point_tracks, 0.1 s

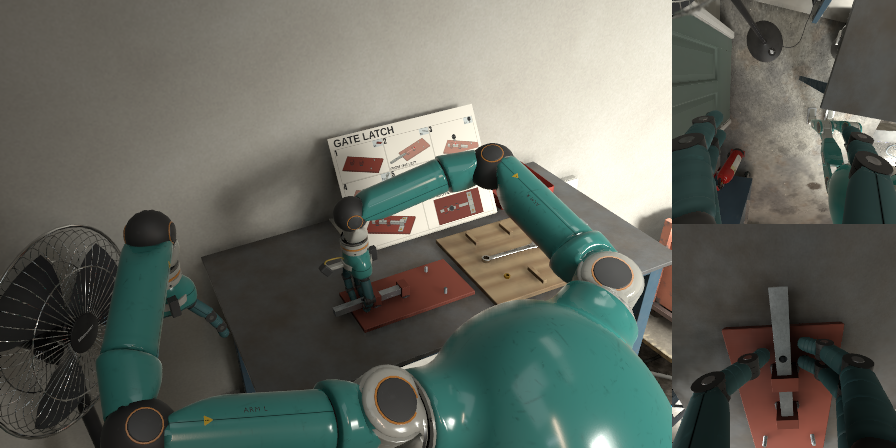R 58 170 1384, 12 81 57, -39 -49 78, 30, tips 0 -24 145, 12 23 147, -12 23 147. L -260 209 1045, 7 83 55, 86 -33 40, 126, tips 0 75 145, 12 -74 147, -12 -74 147. Base. Camera 942, -7 -83 -55
0: (355.4, 257.0, 1.315)
1: (365.7, 305.5, 1.365)
2: (356.2, 292.3, 1.403)
3: (0.000, -0.024, 0.145)
4: (0.012, 0.023, 0.147)
5: (-0.012, 0.023, 0.147)
10: (165.9, 292.2, 0.979)
11: (221.5, 329.4, 1.074)
12: (138.9, 365.0, 1.017)
13: (0.000, 0.075, 0.145)
14: (0.012, -0.074, 0.147)
15: (-0.012, -0.074, 0.147)
base: (0.000, 0.000, 0.000)

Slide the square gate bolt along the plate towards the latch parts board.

0: (354.3, 257.2, 1.314)
1: (364.4, 305.7, 1.363)
2: (355.0, 292.7, 1.402)
5: (-0.012, 0.024, 0.147)
